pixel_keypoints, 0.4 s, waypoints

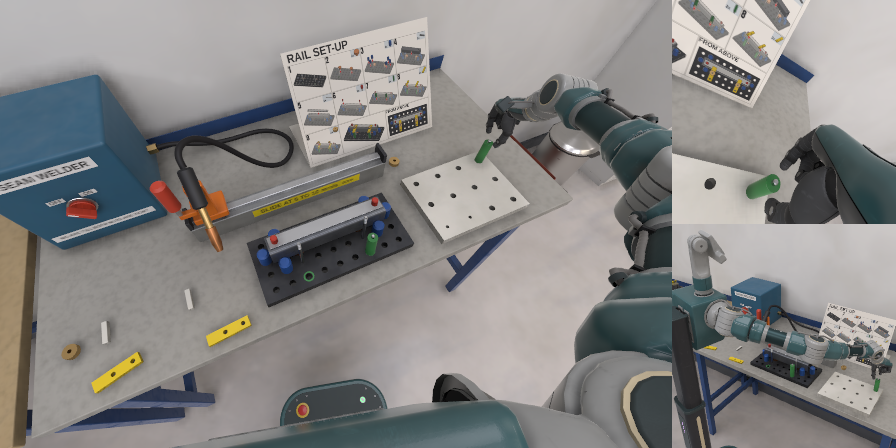R 411 -230 804, 0 51 86, -10 -85 51, 22, tips 15 21 124, 15 73 126, 6 44 74, -10 40 66, -21 39 60. Base. Head -9 59. Camera 702, 0 -51 -86

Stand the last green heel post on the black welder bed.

R672324545653386542649372537t500500500i500500500m500500500r500500500l500500499 B500501500
